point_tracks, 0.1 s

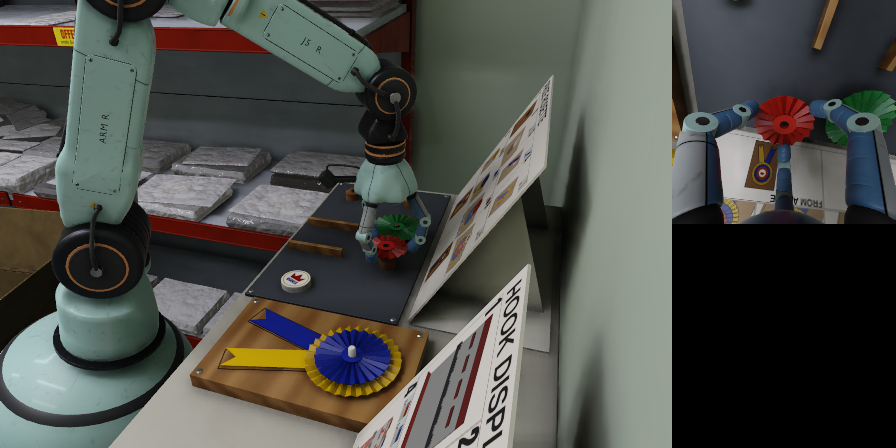R 81 32 853, 5 87 49, 59 -42 69, 65, tips 0 -40 146, 35 20 147, -35 21 147. Camera 498, -5 -87 -49
0: (384.4, 174.7, 0.794)
1: (370.7, 254.6, 0.824)
2: (398.4, 231.2, 0.882)
3: (0.000, -0.040, 0.146)
4: (0.035, 0.020, 0.147)
5: (-0.035, 0.021, 0.147)

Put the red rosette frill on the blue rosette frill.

0: (378.9, 175.4, 0.751)
1: (366.6, 257.2, 0.786)
2: (391.7, 237.0, 0.833)
3: (0.000, -0.031, 0.144)
4: (0.024, 0.014, 0.144)
5: (-0.024, 0.014, 0.144)
